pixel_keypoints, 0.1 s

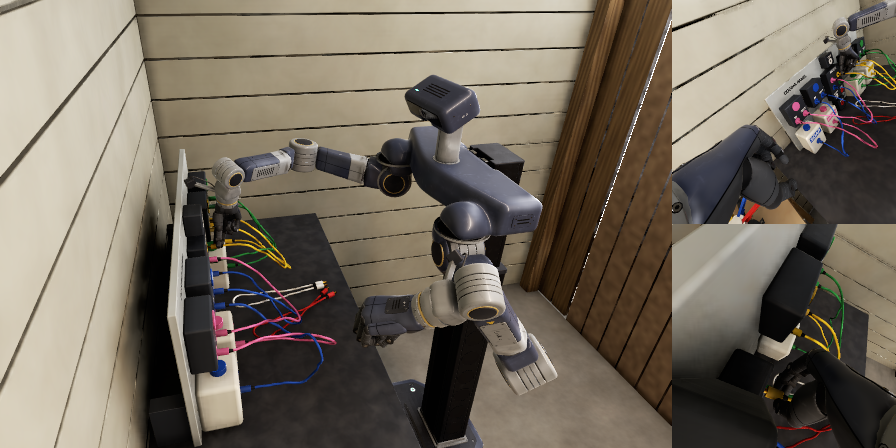R -347 56 1394, -13 99 7, -14 -9 99, 8, tips 13 34 124, 24 58 126, 7 57 125, -10 43 56, -22 42 51. L 67 205 854, -20 72 67, 95 31 -5, 12, tips 15 -28 124, 16 -66 125, 6 -44 75, -10 -40 66, -21 -39 59. Base. Camera 1014, 2 -86 -51

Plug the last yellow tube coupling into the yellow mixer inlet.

R386467499381528502382526495t504522492i498487495m499490495r500500500l501499501 L554606500542671500528663500t500500500i500500500m500500500r500500499l501500499 B500500500
